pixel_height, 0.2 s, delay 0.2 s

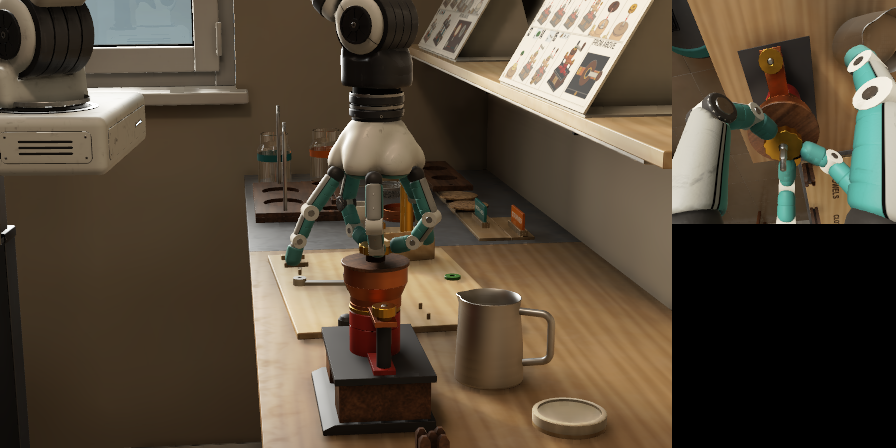R 43 305 1195, 0 100 0, 51 0 -86, 33, tips 0 -24 132, 89 -29 145, 16 18 132, -12 22 132, -89 -29 145. Base. Camera 488, 0 22 97, 100 1 0

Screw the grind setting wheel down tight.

R375250182500596500484t500506496i500500500m493496496r501490495l500500500 B500500500
